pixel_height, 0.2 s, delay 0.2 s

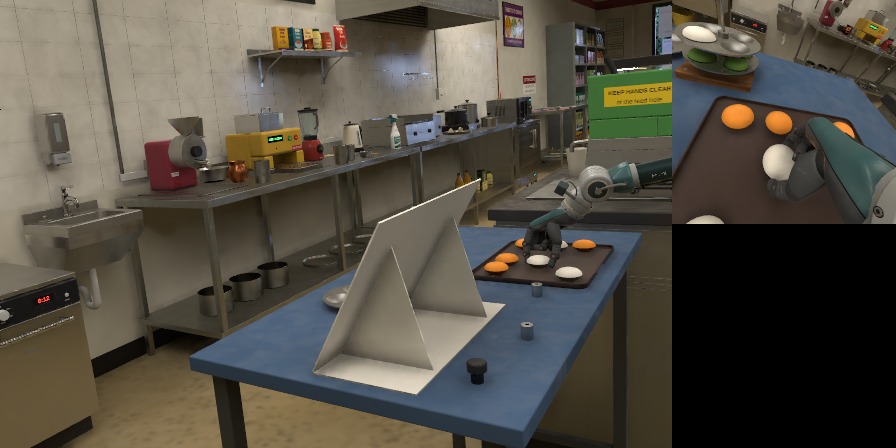R 460 418 1421, -25 95 -18, -58 0 81, 33, tips 15 14 125, 15 80 126, 6 43 74, -10 40 66, -22 39 59. Base. Camera 440, -2 20 98, 100 9 0

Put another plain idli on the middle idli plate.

R538255032500500500486t501504499i501495499m500500497r500501496l501500497 B500500500
